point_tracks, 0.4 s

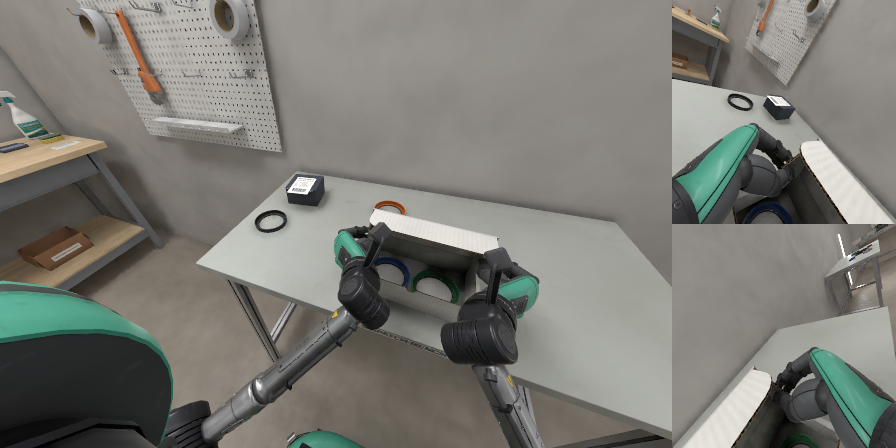R 303 80 446, 13 -29 95, 99 5 -12, 0, tips 17 40 123, 23 53 125, 6 52 125, -10 43 56, -22 42 51. L 78 27 531, 59 -17 79, 78 39 -49, 0, tips 17 -40 124, 25 -54 126, 6 -52 125, -10 -43 56, -22 -42 51. Base. Camera 1358, -3 -77 -64
0: (529.1, 300.2, 0.332)
1: (482.0, 262.7, 0.447)
2: (492.8, 263.4, 0.445)
3: (0.017, 0.040, 0.123)
4: (0.023, 0.053, 0.125)
5: (0.006, 0.052, 0.125)
6: (-0.010, 0.043, 0.056)
7: (-0.022, 0.042, 0.051)
10: (338.6, 247.7, 0.436)
11: (371.3, 236.4, 0.526)
12: (364.2, 232.8, 0.535)
13: (0.017, -0.040, 0.124)
14: (0.025, -0.054, 0.126)
15: (0.006, -0.052, 0.125)
16: (-0.010, -0.043, 0.056)
17: (-0.022, -0.042, 0.051)
base: (0.000, 0.000, 0.000)

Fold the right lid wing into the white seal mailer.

0: (521.4, 320.9, 0.342)
1: (475.0, 280.1, 0.458)
2: (485.3, 280.6, 0.456)
3: (0.022, 0.079, 0.099)
4: (0.018, 0.031, 0.113)
5: (0.004, 0.032, 0.112)
7: (-0.021, 0.042, 0.051)
10: (333.3, 263.7, 0.446)
11: (367.1, 251.3, 0.535)
12: (360.1, 247.4, 0.545)
13: (0.022, -0.080, 0.099)
14: (0.017, -0.028, 0.113)
15: (0.004, -0.035, 0.114)
16: (-0.010, -0.042, 0.056)
17: (-0.021, -0.041, 0.051)
